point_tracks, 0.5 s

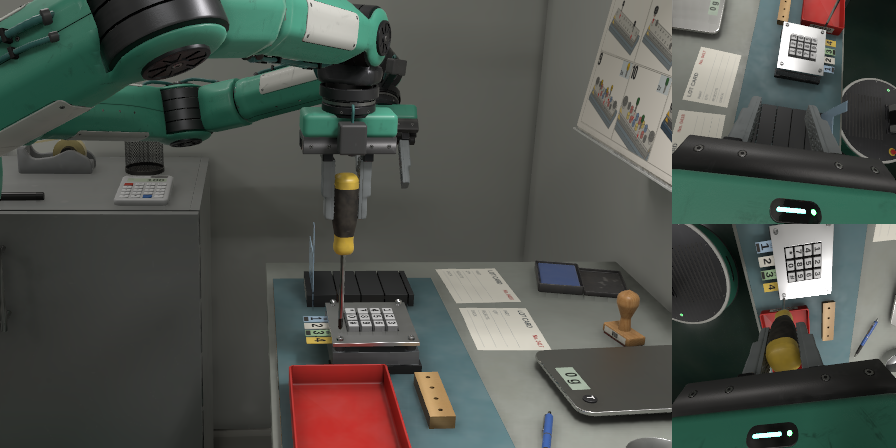R 11 -19 1123, -3 95 32, 99 -1 14, 29. L 72 -68 1388, 4 90 -44, -100 0 -9, 52. Base. Camera 559, 3 -95 -31
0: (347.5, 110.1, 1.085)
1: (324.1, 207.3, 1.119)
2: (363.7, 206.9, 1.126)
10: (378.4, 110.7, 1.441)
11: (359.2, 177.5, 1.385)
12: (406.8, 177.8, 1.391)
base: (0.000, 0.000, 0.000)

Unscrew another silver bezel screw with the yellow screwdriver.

0: (347.6, 112.0, 1.085)
1: (328.1, 208.2, 1.124)
2: (360.2, 209.9, 1.121)
10: (378.4, 110.6, 1.441)
11: (359.1, 177.5, 1.385)
12: (406.8, 177.8, 1.391)
